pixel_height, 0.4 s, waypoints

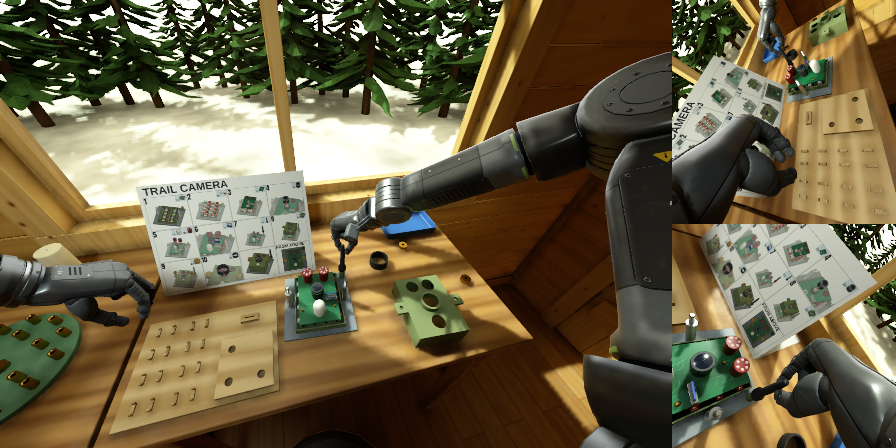R 25 452 427, 0 100 -1, -74 0 67, 0, tips 12 38 124, 17 57 125, 7 45 63, -10 43 56, -22 42 51. L -362 395 210, -1 100 0, -73 -1 -68, 13, tips 15 -33 125, 24 -61 126, 7 -61 126, -10 -41 66, -22 -39 59. Base. Camera 567, 1 65 76, 100 -1 0

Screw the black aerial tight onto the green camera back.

R343249115501534499500t509511496i501491497m500500500r500500500l500500500 L130314172500500500499t500500500m500500500r500500499l500500500 B500500500
